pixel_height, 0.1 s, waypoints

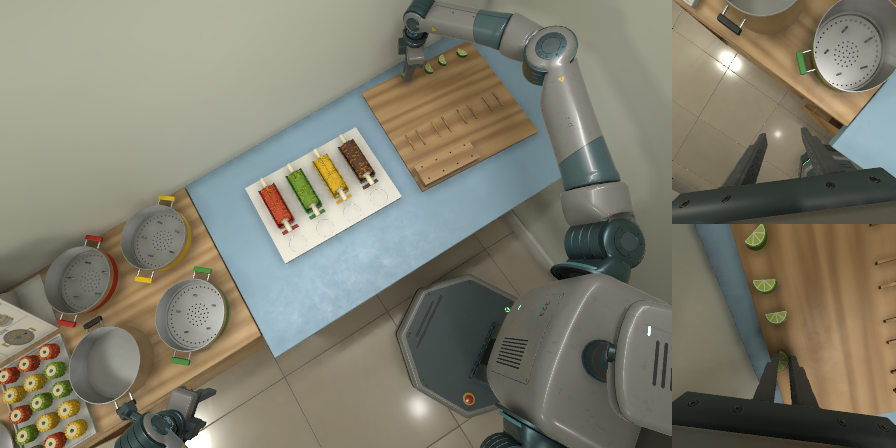R 165 1052 788, -1 100 5, 6 5 -100, 19. L -384 945 -206, 0 100 -1, 26 1 97, 62. Base. Camera 1086, -7 96 26, 100 7 0

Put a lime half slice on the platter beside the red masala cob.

R407069058500501500499 L204407141501500499500 B500500500
